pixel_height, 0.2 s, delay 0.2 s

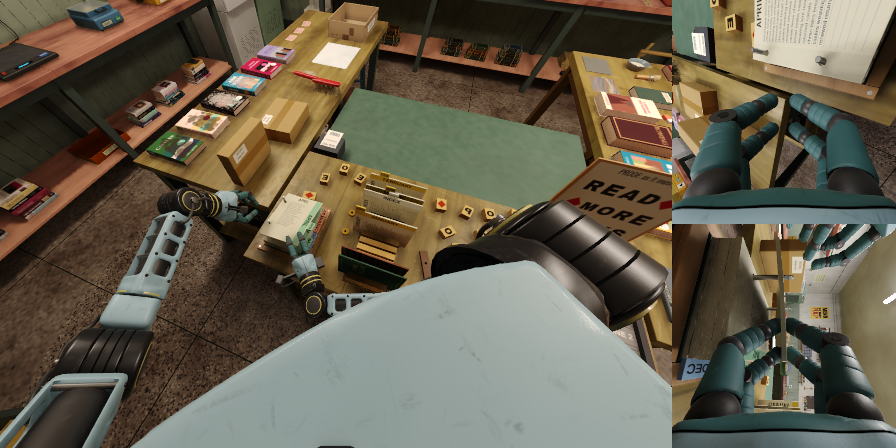R -129 631 310, -39 6 92, -3 -100 6, 0, tips 18 -8 130, 19 6 131, -19 7 130, -19 -7 130. L -274 590 401, 33 80 51, -14 57 -81, 11, tips 19 13 131, 19 -14 131, -19 -14 131, -19 14 131. Base. Head -30 60. Camera 739, 0 87 50, 100 0 0

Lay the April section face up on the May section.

R294239100484500492507t500496500i500505500m500505500r500495500 L249206149500500500501t500500500i500500500m500500500r500500500 B500500500
